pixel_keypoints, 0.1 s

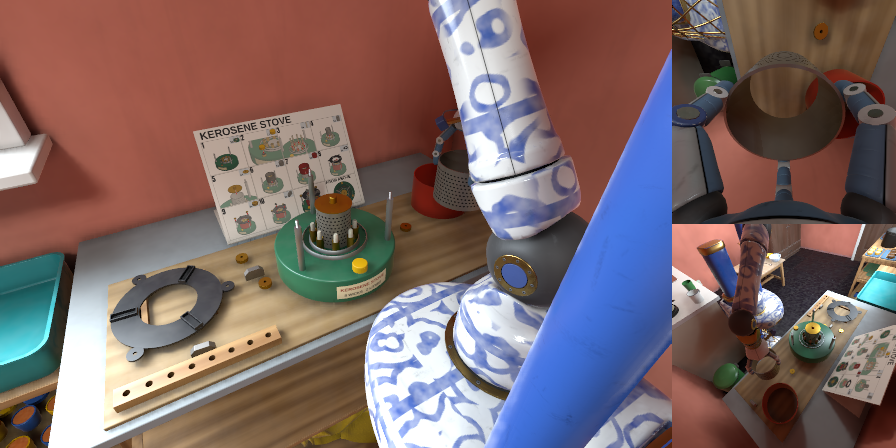R 297 -133 809, 3 81 59, 9 -59 80, 118, tips 0 -67 148, 58 33 148, -58 34 148. Base. Camera 1366, -3 -81 -58

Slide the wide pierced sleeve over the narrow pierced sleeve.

R627307459626408466609373458t500515501i478488501m522488501 B500500500
